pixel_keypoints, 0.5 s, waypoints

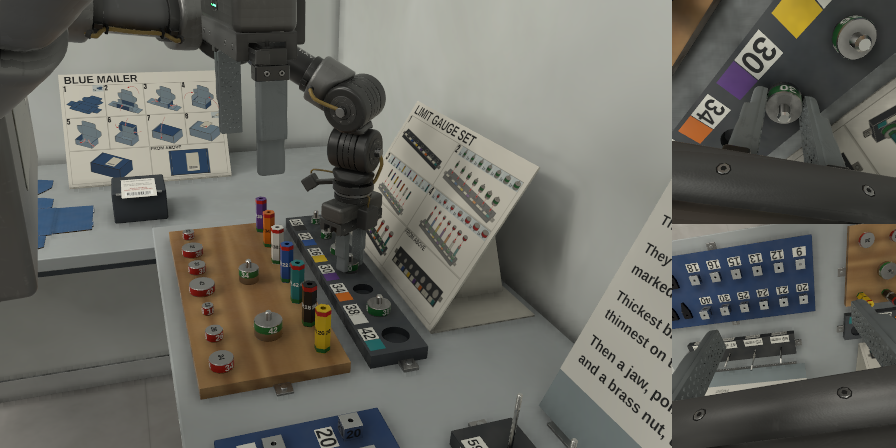R -74 -73 530, -3 91 41, -40 -39 83, 110. L 25 65 1111, -3 91 41, 67 -29 69, 29. Base. Camera 540, 3 -91 -41

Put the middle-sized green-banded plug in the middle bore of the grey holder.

R407148502435406501392342501 L516463501517553493509559511 B500500500
